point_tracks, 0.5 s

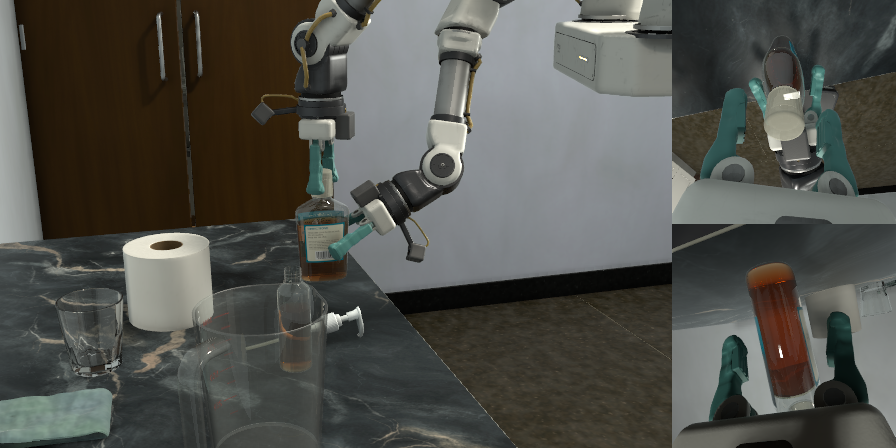R -6 26 1200, -84 54 -4, 21 27 -94, 72. L -19 -64 1170, 2 96 28, 25 -27 93, 62. Camera 417, -2 -96 -28
0: (398.7, 196.3, 1.204)
1: (324.5, 231.7, 1.243)
2: (337.6, 249.8, 1.157)
10: (320.1, 94.7, 1.136)
11: (329.2, 172.2, 1.208)
12: (313.8, 184.9, 1.132)

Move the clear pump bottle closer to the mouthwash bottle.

0: (402.4, 194.3, 1.205)
1: (328.1, 229.8, 1.243)
2: (341.8, 247.8, 1.157)
10: (319.9, 84.7, 1.132)
11: (327.1, 163.0, 1.204)
12: (315.9, 175.4, 1.127)
